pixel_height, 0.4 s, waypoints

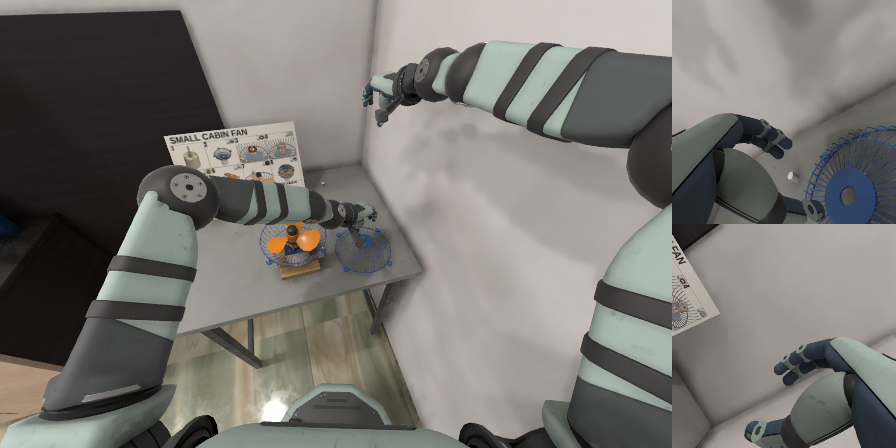R 91 222 549, -8 88 46, -42 -45 79, 48, tips 13 8 105, 20 69 105, 5 69 105, -9 34 55. L 90 524 455, 17 97 19, -66 25 -70, 54, tips 12 -6 104, 20 -73 105, 5 -73 105, -8 -34 56. Base. Camera 621, 0 75 66, 100 0 0

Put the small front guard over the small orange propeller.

R373111400500500500501t500499500i500500500m500500500r500500500 L370229077499501500500t500500500i500500500m500500500r500500500 B500500500
